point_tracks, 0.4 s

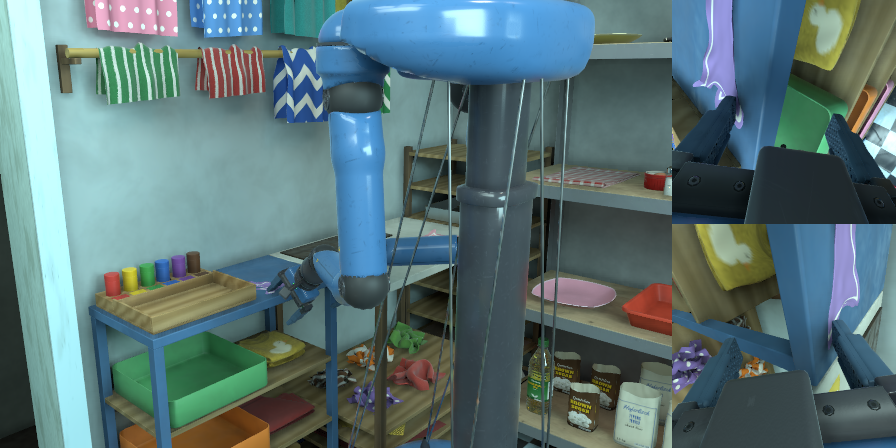R -22 184 1825, -56 49 67, -46 -86 23, 94. L -142 213 1699, -52 56 64, 52 80 -29, 94. Base. Camera 1323, -1 -97 -24
0: (351.5, 268.9, 1.745)
1: (336.5, 304.9, 1.812)
2: (318.1, 269.9, 1.838)
10: (303.5, 280.1, 1.622)
11: (292.4, 321.0, 1.683)
12: (271.0, 285.1, 1.715)
base: (0.000, 0.000, 0.000)

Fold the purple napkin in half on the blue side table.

0: (358.1, 274.5, 1.733)
1: (340.7, 308.4, 1.804)
2: (323.7, 272.2, 1.825)
10: (311.1, 291.9, 1.608)
11: (294.6, 327.8, 1.679)
12: (276.5, 288.8, 1.700)
